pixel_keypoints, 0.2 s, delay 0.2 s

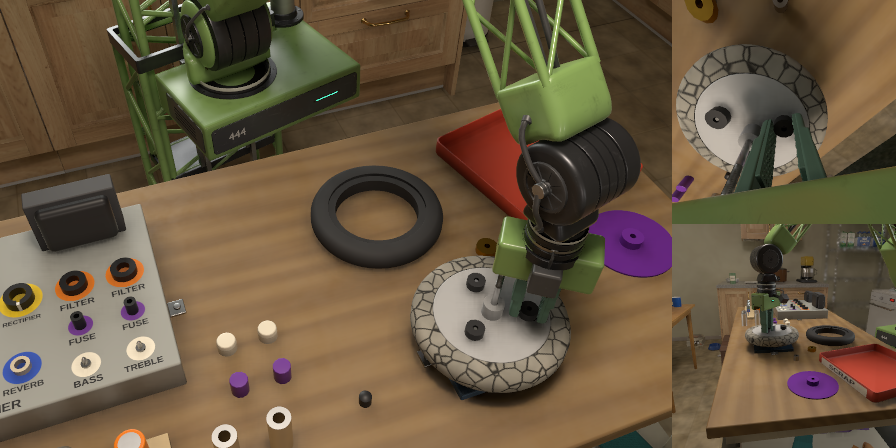R 238 113 859, 0 69 73, 96 21 -19, 22. Base. Camera 769, 0 -68 -73

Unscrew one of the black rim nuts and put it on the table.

R710539500682636493695629508 B500500500
